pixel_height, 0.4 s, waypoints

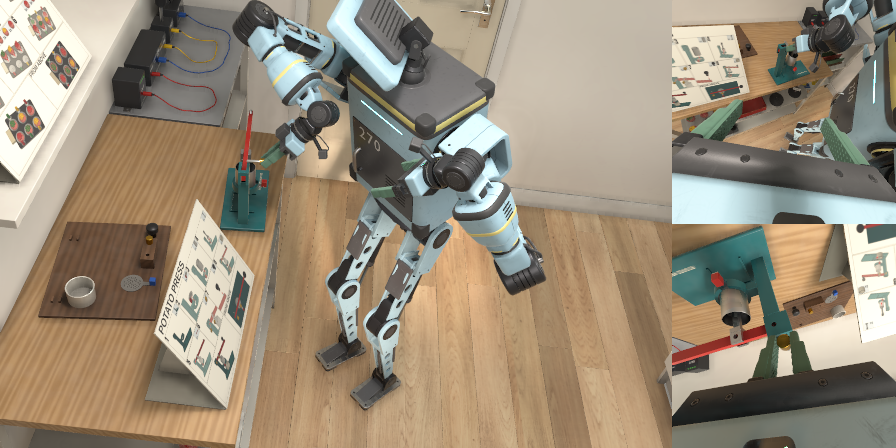R -61 1277 1539, -68 73 -11, 4 -11 -99, 18. L 239 1089 1280, -59 63 51, 62 -5 79, 110. Base. Camera 1533, 7 70 72, 100 -10 0

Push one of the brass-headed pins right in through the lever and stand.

R273169218513502503483 L391178444 B500500500
